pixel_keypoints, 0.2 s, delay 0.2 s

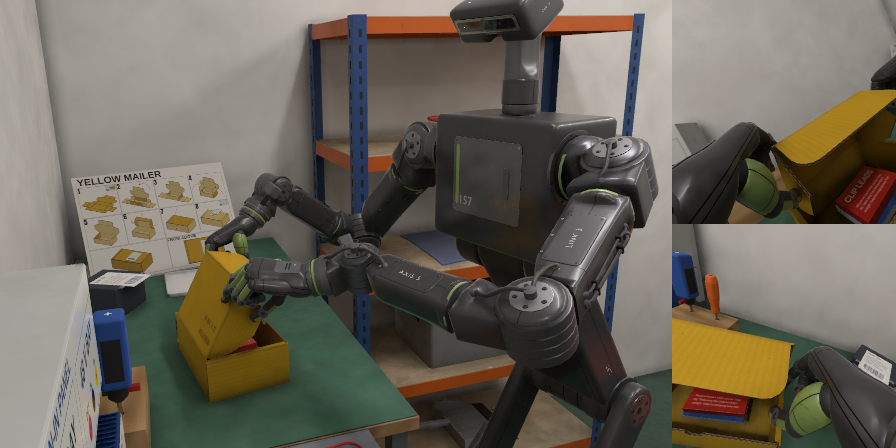R -224 113 1212, 4 98 -17, -96 -1 -26, 14, tips 15 27 124, 15 68 125, 6 44 75, -10 40 66, -21 39 59. L -159 138 1011, -60 69 41, 80 56 22, 26, tips 14 -19 125, 14 -76 126, 7 -43 74, -9 -40 66, -21 -39 60. Base. Camera 556, -3 -96 -27

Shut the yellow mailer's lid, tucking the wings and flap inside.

R389496500397583499383583501t500500500i500500500m500500500r500500500l499500500 L447552502416632501396612502t502499500i501504499m499500500r500500500l500500500 B500500500
